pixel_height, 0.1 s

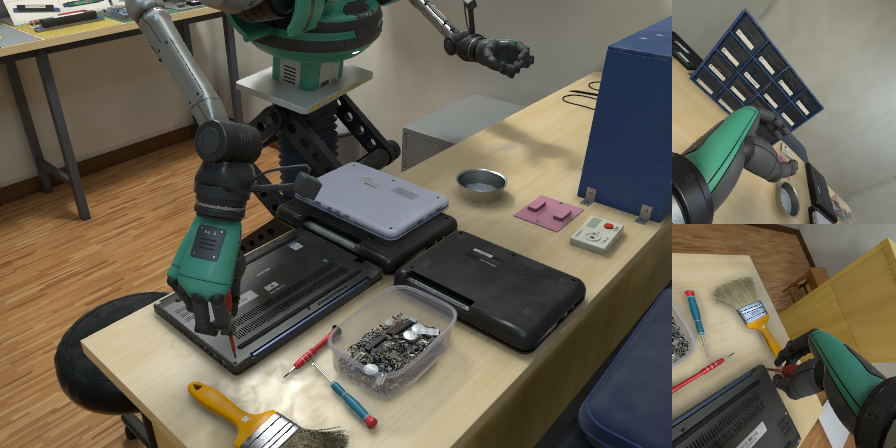R -150 491 595, -3 97 23, -27 21 -94, 10, tips 16 33 124, 25 59 125, 5 57 125, -10 44 56, -22 42 50. L 365 377 1313, -19 2 -98, -98 3 20, 42, tips 15 -18 124, 23 -75 126, 6 -75 125, -10 -40 66, -21 -39 60. Base. Camera 584, -1 51 86, 100 2 0

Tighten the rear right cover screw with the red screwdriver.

R225318094499452499491t501517494i498492497m501495498r500500500l500500500 L506059207500500500501t500500500i500500500m500500500r500500500l500500500 B500500500
